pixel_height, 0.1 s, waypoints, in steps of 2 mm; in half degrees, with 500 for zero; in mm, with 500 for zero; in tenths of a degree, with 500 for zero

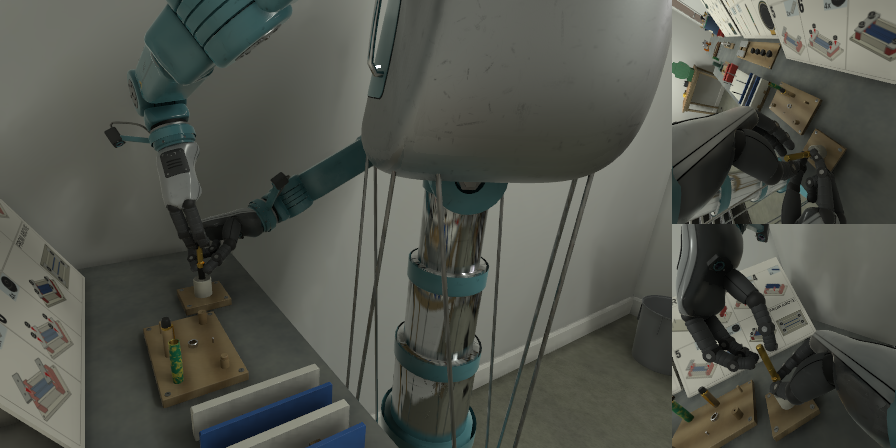R -210 296 616, -13 46 -88, -99 0 14, 0, tips 15 36 124, 16 56 125, 7 45 63. L -210 239 608, 16 93 32, -35 -25 90, 17, tips 15 -31 124, 24 -62 125, 7 -63 125. Base. Camera 1157, 1 33 94, 100 -3 0

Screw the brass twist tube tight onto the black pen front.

R201264431500499499500t502519493i503484494m500500500 L196233459500504500491t500496500i500506500m500505500 B500500500
